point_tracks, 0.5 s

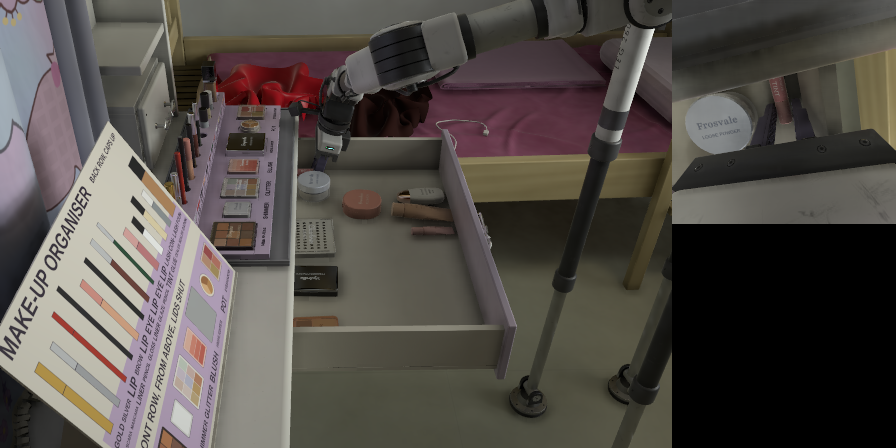R -44 -119 1523, -28 71 65, -2 -68 73, 23. Base. Camera 804, 2 -81 -58
0: (330.5, 126.5, 1.445)
1: (315.4, 175.5, 1.507)
2: (315.5, 163.6, 1.538)
base: (0.000, 0.000, 0.000)

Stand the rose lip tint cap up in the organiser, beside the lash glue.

0: (330.4, 127.7, 1.446)
1: (315.4, 175.2, 1.511)
2: (315.5, 165.7, 1.536)
